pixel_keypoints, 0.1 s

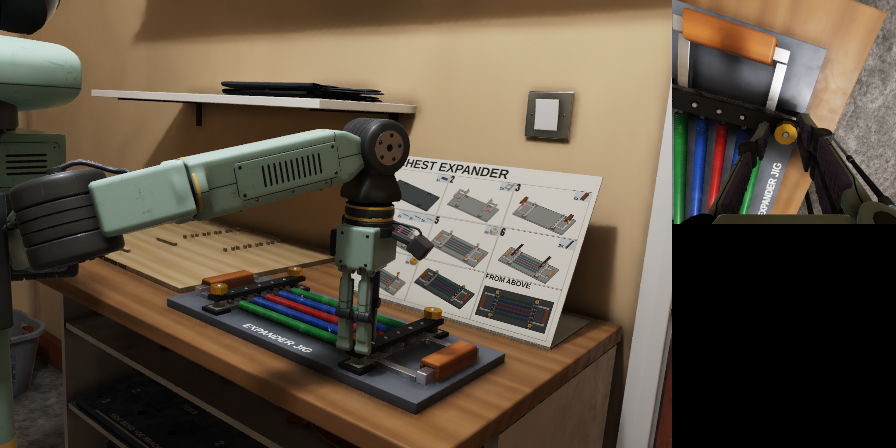R 34 143 809, -5 98 18, -44 14 -89, 35. Base. Camera 354, 5 -98 -19

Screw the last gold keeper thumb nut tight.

R529527500523647503525670496 B500500500
